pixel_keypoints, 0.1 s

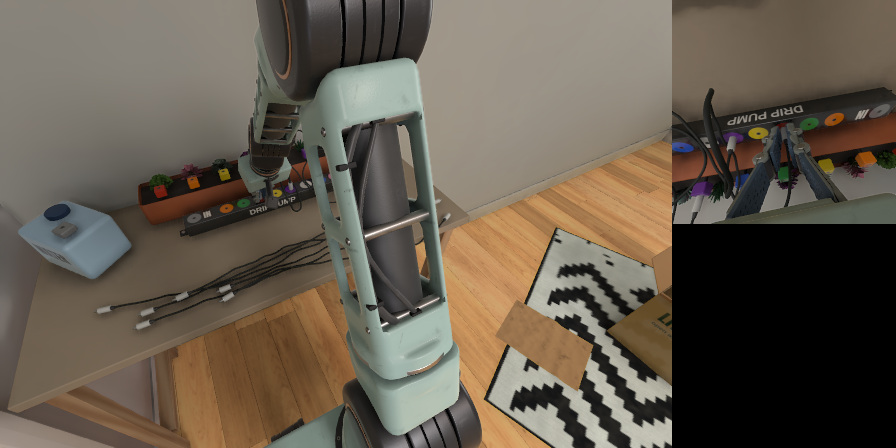R -197 -78 784, -29 26 92, -84 39 -38, 11. Base. Camera 1347, 0 -70 -71

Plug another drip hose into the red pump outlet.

R427425498432449501416458495 B500500500
